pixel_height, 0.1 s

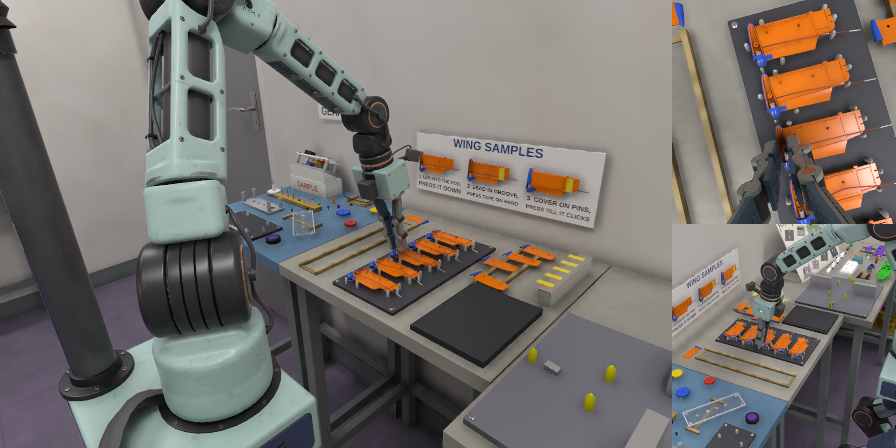R 103 385 820, 21 97 11, 65 -5 -76, 10. Base. Camera 423, -3 38 92, 100 7 0

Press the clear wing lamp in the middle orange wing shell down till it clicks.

R396240038500502503490 B500500500
